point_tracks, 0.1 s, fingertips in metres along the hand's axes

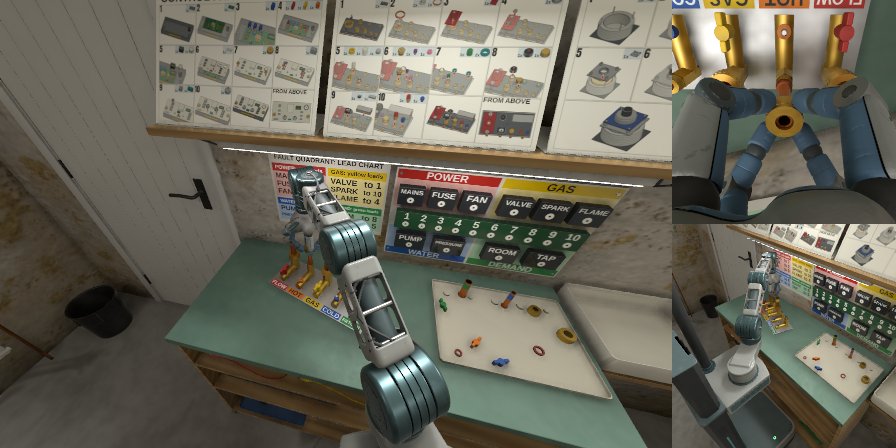R -95 80 842, 0 79 61, -24 -59 77, 28, tips 0 -23 157, 24 0 156, 0 24 157, -23 0 157. Base. Camera 735, 0 -79 -61
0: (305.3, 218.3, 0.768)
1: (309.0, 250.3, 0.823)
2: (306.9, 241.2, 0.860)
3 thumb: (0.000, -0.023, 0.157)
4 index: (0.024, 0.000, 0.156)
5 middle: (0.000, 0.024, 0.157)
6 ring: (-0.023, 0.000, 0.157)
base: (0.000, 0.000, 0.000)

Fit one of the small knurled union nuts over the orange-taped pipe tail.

0: (305.6, 221.8, 0.777)
1: (308.9, 251.8, 0.838)
2: (307.4, 245.5, 0.863)
3 thumb: (0.000, -0.014, 0.153)
4 index: (0.010, -0.001, 0.150)
5 middle: (0.000, 0.010, 0.150)
6 ring: (-0.008, -0.001, 0.150)
